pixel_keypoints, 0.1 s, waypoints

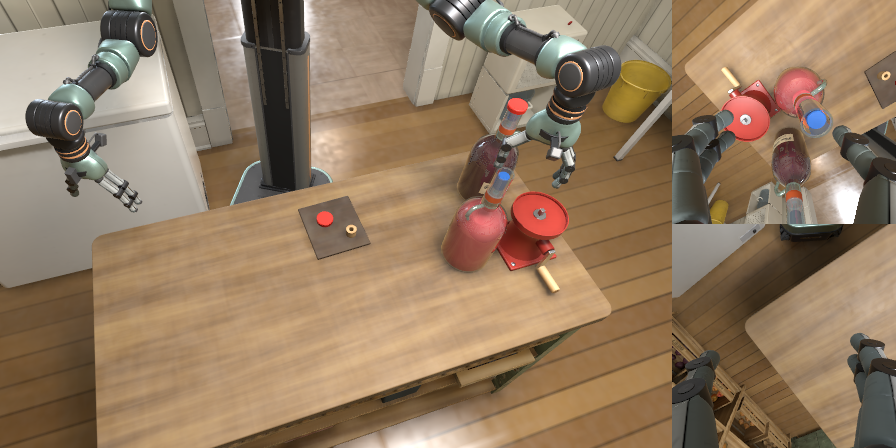R -530 -61 1034, -4 56 82, 98 19 -8, 126, tips 0 -75 146, 12 74 147, -12 74 147. L 389 -109 912, -5 57 82, -94 -29 15, 100, tips 0 59 146, 12 -58 147, -12 -58 147. Base. Camera 1824, 4 -57 -82

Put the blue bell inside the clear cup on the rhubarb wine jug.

R247406500239450500299467500m500500500 L726355497667409497730432498t500500500i500500500m500500500 B500501500
